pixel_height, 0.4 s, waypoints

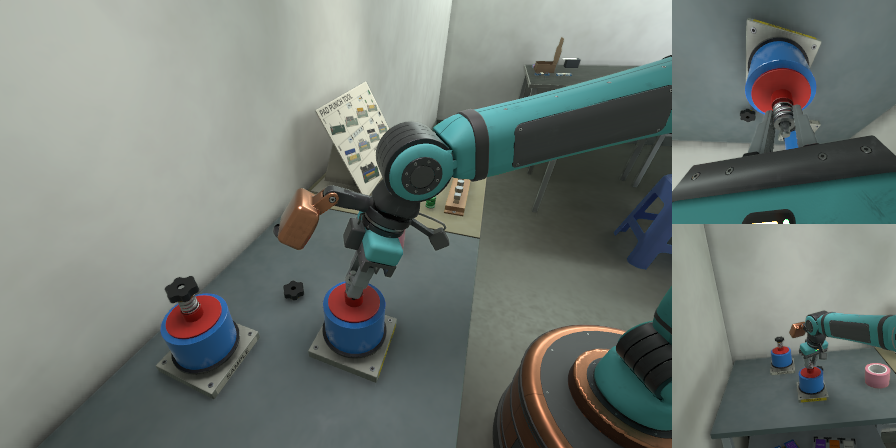R 13 374 371, -35 94 -2, 5 0 -100, 25. Camera 527, -3 56 83, 100 5 0

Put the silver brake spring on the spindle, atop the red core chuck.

R353284148500500500475
